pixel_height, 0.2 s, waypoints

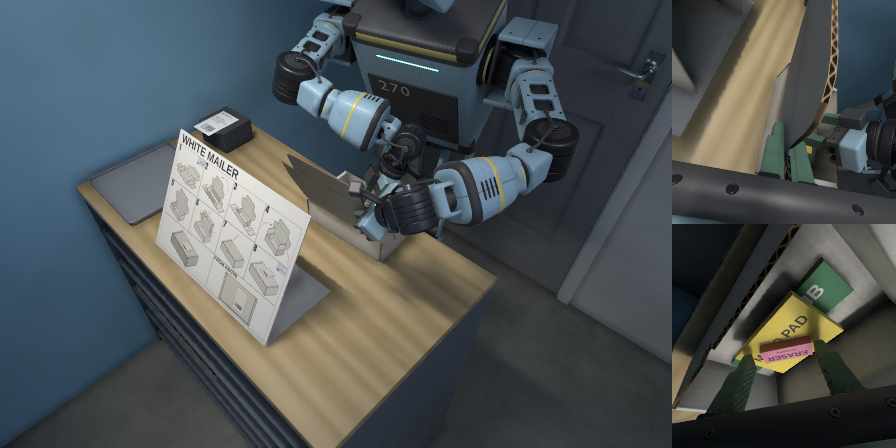R 63 782 841, -44 89 -7, 17 0 -99, 64. L 44 668 702, -39 65 65, 62 -35 71, 3. Base. Camera 836, -1 71 71, 100 2 0

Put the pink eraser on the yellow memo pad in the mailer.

R365195094500500500500 L361212168500500500497 B500500500
